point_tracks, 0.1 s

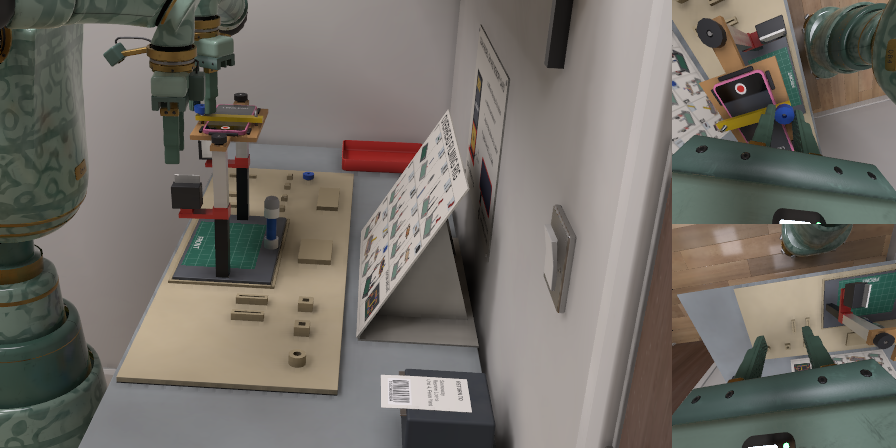R -236 -110 1358, -4 92 40, -5 -40 92, 50. L -231 -206 1606, -2 92 39, -83 -23 50, 25. Base. Camera 741, 4 -92 -39
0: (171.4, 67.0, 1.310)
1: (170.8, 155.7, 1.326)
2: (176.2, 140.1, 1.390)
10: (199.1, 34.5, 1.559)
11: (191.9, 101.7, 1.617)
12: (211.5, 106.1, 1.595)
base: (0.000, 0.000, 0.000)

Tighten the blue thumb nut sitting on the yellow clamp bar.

0: (171.2, 66.9, 1.310)
1: (170.7, 155.6, 1.325)
2: (176.1, 140.1, 1.389)
10: (198.9, 34.4, 1.558)
11: (195.7, 101.2, 1.619)
12: (207.3, 106.3, 1.592)
